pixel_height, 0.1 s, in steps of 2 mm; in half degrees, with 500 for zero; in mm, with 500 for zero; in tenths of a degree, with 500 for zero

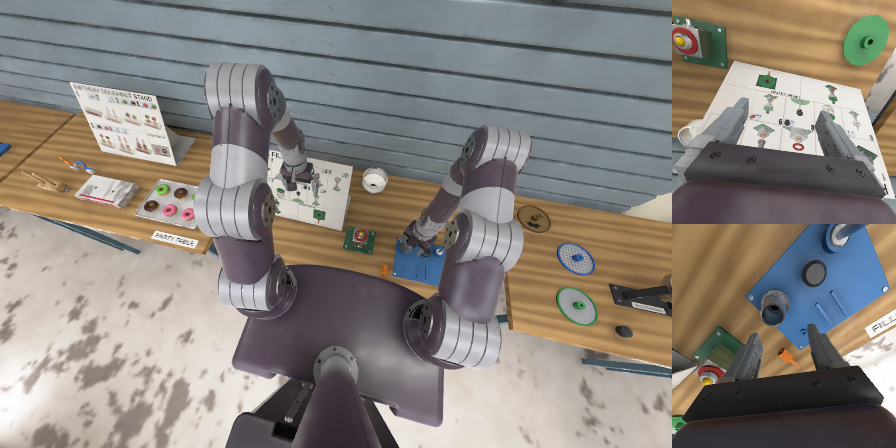R 288 806 309, 0 100 0, 71 0 -70, 64. L -123 666 473, 0 100 0, -97 0 23, 94. Base. Camera 1682, 0 90 45, 100 0 0

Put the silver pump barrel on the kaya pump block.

R412245438500498499500 L301188508500500500500 B500500500
